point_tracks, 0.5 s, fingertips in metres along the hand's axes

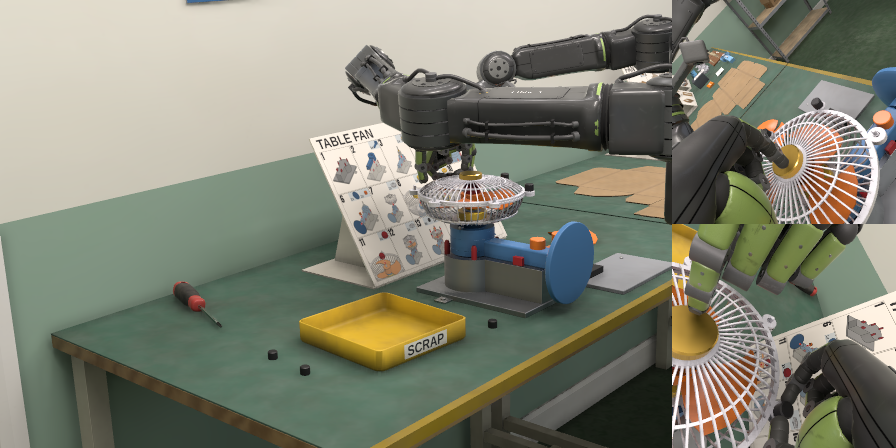R 209 -79 1781, 6 97 25, -96 12 -23, 5, tips 19 32 106, 19 59 108, 7 45 63, -10 43 56, -22 42 51. L 191 -96 1650, 19 93 31, -89 29 -35, 48, tips 15 1 124, 17 -80 126, 6 -44 74, -10 -41 66, -21 -39 59. Base. Camera 557, -5 -97 -25
0: (445.9, 115.9, 1.750)
1: (454.1, 179.7, 1.783)
2: (441.4, 181.2, 1.778)
3 thumb: (0.019, 0.032, 0.106)
4 index: (0.019, 0.059, 0.108)
5 middle: (0.007, 0.045, 0.063)
6 ring: (-0.010, 0.043, 0.056)
7 little: (-0.022, 0.042, 0.051)
10: (435.6, 98.9, 1.613)
11: (429.4, 172.4, 1.639)
12: (463.0, 161.6, 1.662)
13 thumb: (0.015, 0.001, 0.124)
14 index: (0.017, -0.080, 0.126)
15 middle: (0.006, -0.044, 0.074)
16 ring: (-0.010, -0.041, 0.066)
17 little: (-0.021, -0.039, 0.059)
base: (0.000, 0.000, 0.000)

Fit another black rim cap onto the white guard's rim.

0: (458.6, 94.5, 1.722)
1: (472.7, 158.9, 1.767)
2: (442.4, 162.7, 1.731)
3 thumb: (0.017, 0.001, 0.124)
4 index: (0.016, 0.092, 0.125)
5 middle: (0.007, 0.043, 0.073)
6 ring: (-0.010, 0.041, 0.061)
7 little: (-0.022, 0.040, 0.056)
10: (443.9, 86.3, 1.525)
11: (432.4, 164.7, 1.545)
12: (468.8, 153.9, 1.579)
14 index: (0.015, -0.094, 0.125)
